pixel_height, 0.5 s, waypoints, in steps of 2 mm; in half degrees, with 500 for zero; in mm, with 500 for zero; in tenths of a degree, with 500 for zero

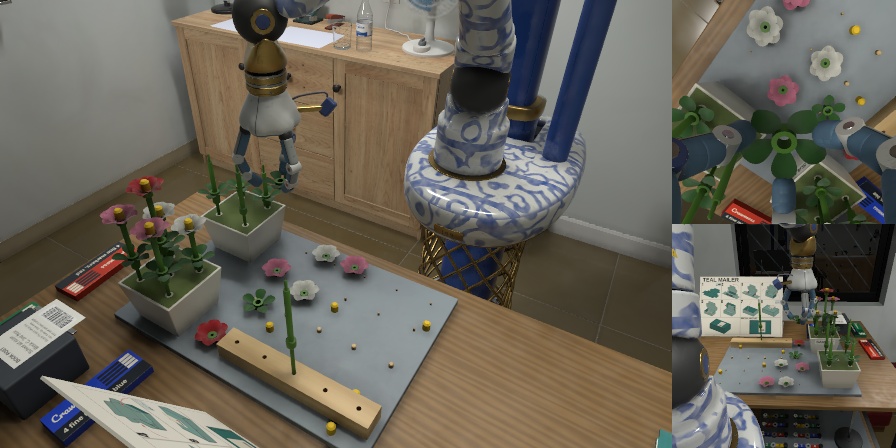R -102 418 691, 0 100 0, -36 0 -93, 44, tips 0 -30 147, 26 15 146, -26 15 147. Base. Camera 1426, 0 60 80, 100 1 0

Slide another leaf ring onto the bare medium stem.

R219127537500470500485t500501500i498500499m503499499
